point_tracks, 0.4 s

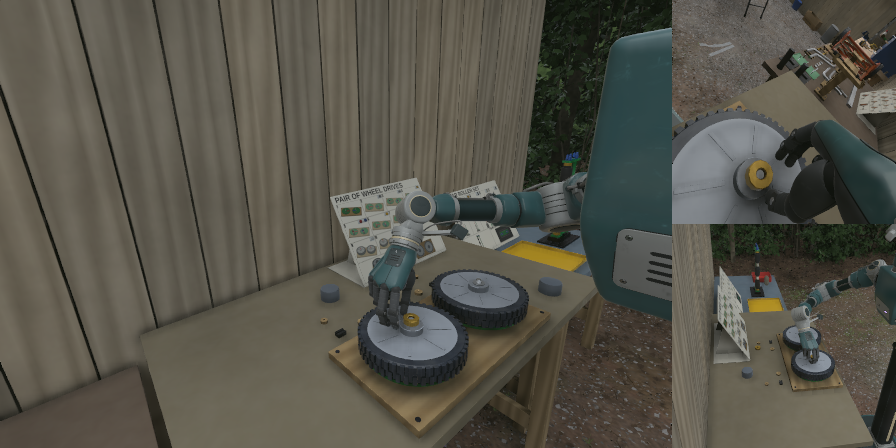R 126 186 666, 5 95 30, -61 27 -75, 36, tips 15 21 125, 24 72 125, 6 72 125, -10 41 66, -21 39 60. Base. Camera 501, -5 -95 -31
0: (397.0, 260.3, 0.629)
1: (402.8, 307.9, 0.687)
2: (390.0, 321.0, 0.645)
3: (0.015, 0.021, 0.125)
4: (0.024, 0.072, 0.125)
5: (0.006, 0.072, 0.125)
6: (-0.010, 0.041, 0.066)
7: (-0.021, 0.039, 0.060)
base: (0.000, 0.000, 0.000)

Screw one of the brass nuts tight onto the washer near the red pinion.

0: (397.5, 260.6, 0.623)
1: (403.1, 308.5, 0.681)
2: (390.2, 321.7, 0.639)
3: (0.016, 0.022, 0.124)
5: (0.006, 0.073, 0.125)
7: (-0.022, 0.039, 0.060)
base: (0.000, 0.000, -0.001)
